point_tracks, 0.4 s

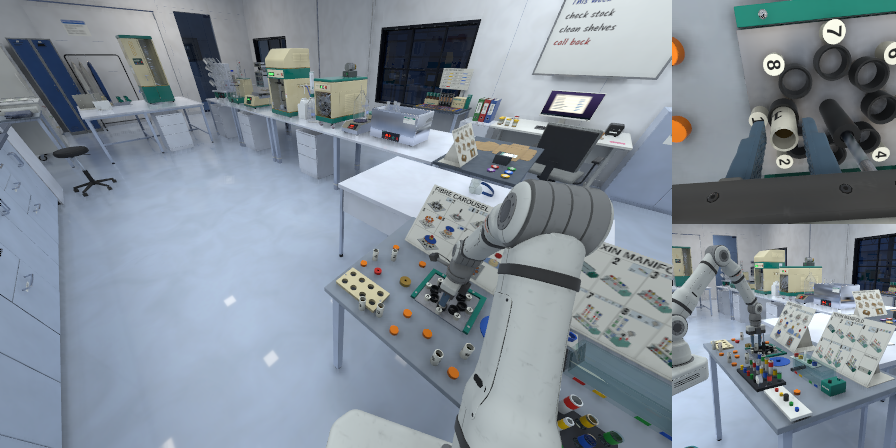R 387 266 791, 0 80 60, 71 -42 56, 33. Base. Camera 746, 0 -80 -60
0: (455.4, 275.9, 0.719)
1: (441.1, 302.9, 0.776)
2: (447.6, 293.7, 0.806)
base: (0.000, 0.000, 0.000)

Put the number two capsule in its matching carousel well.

0: (457.3, 269.7, 0.706)
1: (442.7, 298.1, 0.762)
2: (449.3, 288.5, 0.793)
base: (0.000, 0.000, 0.001)
